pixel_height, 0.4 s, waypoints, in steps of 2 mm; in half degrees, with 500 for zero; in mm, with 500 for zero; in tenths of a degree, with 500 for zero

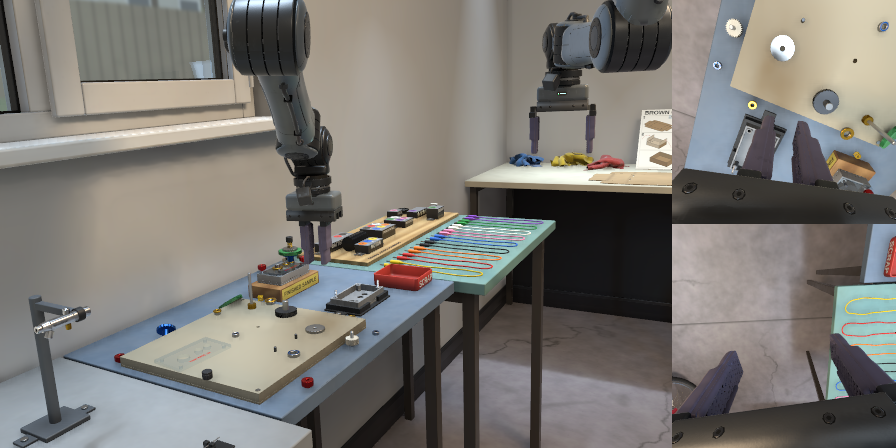R 453 139 1260, 0 100 0, -92 0 40, 94. L -52 305 1121, 0 100 0, -95 0 32, 22. Base. Camera 1239, -1 21 98, 100 6 0

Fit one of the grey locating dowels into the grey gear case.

R561146550 L296317427500497500500 B500500500
